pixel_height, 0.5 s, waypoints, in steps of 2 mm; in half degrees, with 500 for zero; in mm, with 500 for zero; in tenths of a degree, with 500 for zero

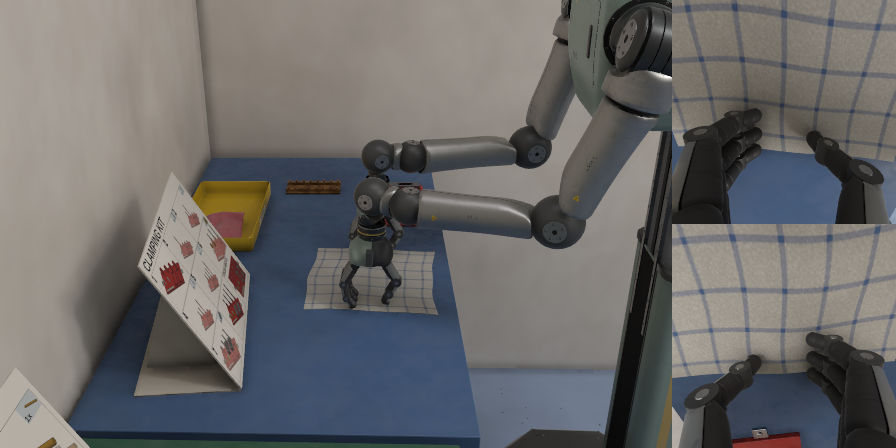R 79 840 1616, -3 100 0, -99 -3 10, 50, tips 0 -35 144, 23 33 147, 0 33 147, -23 33 147. L 57 840 1389, -3 100 0, 99 3 -12, 50, tips 0 35 144, 23 -33 146, 0 -32 146, -23 -33 147. Base. Camera 1699, -1 43 90, 100 2 0

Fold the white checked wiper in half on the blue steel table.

R374249426500500499501t500500500i500501500m500500500r500500500 L368298427500500498500t500500500i500500500m500500500r500500500 B501500500
